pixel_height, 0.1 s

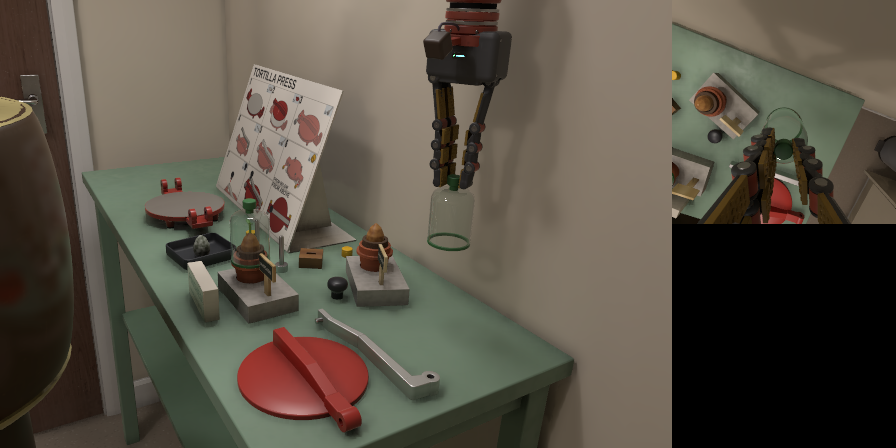R 167 208 742, 1 100 -1, 81 -1 -59, 18. Camera 431, 1 36 93, 100 -3 0

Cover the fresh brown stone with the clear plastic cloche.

R424161223501500501495
